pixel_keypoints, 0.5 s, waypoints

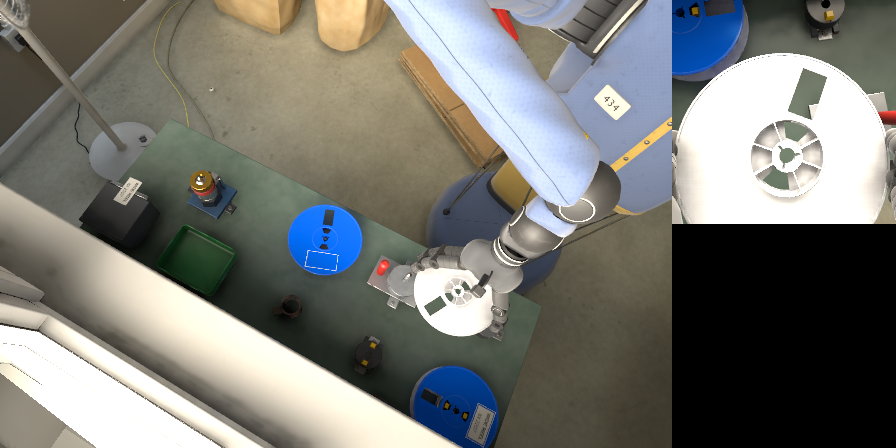R 252 143 851, -22 52 82, -74 -64 20, 152, tips 0 -98 173, 15 98 174, -15 100 173. Base. Camera 1742, 4 -36 -93

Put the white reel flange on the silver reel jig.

R627555503607641499583522522t500512505i500492503m500486505 B500500500
